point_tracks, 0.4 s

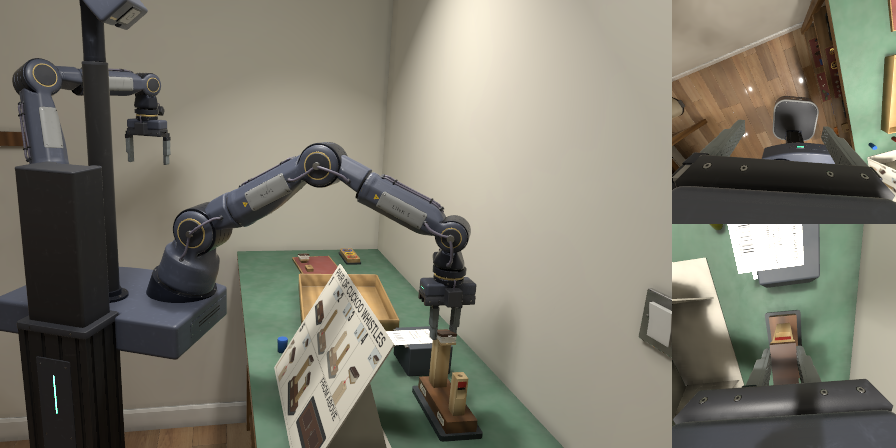R 233 236 1197, -5 97 24, 98 0 18, 33. L -577 -199 1696, -5 97 24, 97 10 -21, 110. Base. Camera 671, 4 -97 -24
0: (447.4, 279.7, 1.167)
1: (430.4, 332.2, 1.192)
2: (453.6, 331.4, 1.201)
10: (146.1, 118.7, 1.667)
11: (166.7, 159.9, 1.682)
12: (128.7, 156.8, 1.709)
base: (0.000, 0.000, 0.000)

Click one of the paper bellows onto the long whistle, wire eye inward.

0: (446.7, 281.6, 1.168)
1: (425.1, 334.4, 1.191)
2: (458.4, 333.0, 1.204)
10: (146.1, 118.7, 1.667)
11: (166.8, 159.9, 1.682)
12: (128.7, 156.8, 1.709)
